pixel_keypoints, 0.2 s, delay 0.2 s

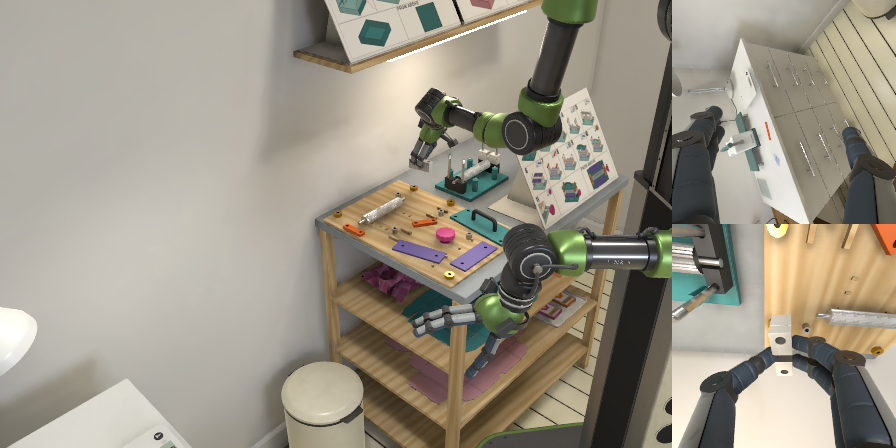R 255 -190 1931, -21 71 67, -59 45 -67, 12, tips 0 -14 144, 12 15 146, -12 14 146. L 197 222 1143, -73 59 35, 69 61 39, 126, tips 0 75 145, 12 -74 147, -12 -74 147. Base. Camera 996, -6 -85 -52

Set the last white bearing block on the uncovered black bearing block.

R629332490618379490614382495t500521490i500483493m500483493 L664630500634717500583651500i500500500m500500500 B500500500
